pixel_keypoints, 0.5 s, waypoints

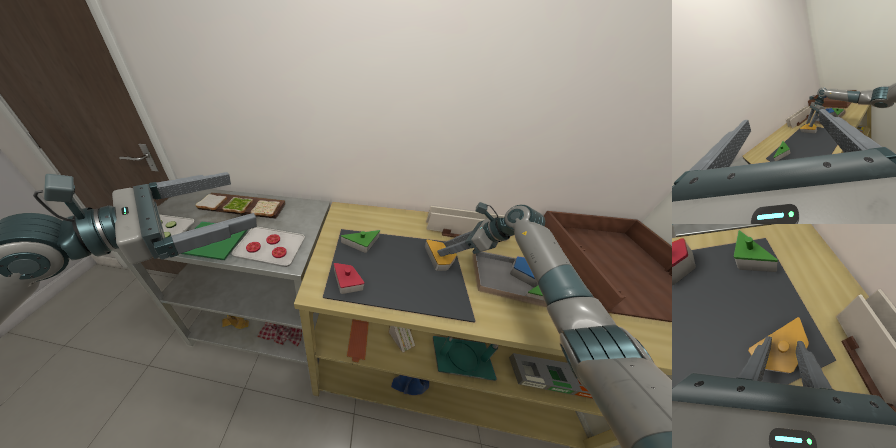R 387 86 869, -46 37 81, 66 -46 59, 46. L -183 -46 445, 82 -29 49, 56 61 -57, 128. Camera 668, 0 -79 -61

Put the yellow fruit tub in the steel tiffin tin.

R639518500606537516608533485 L321489500
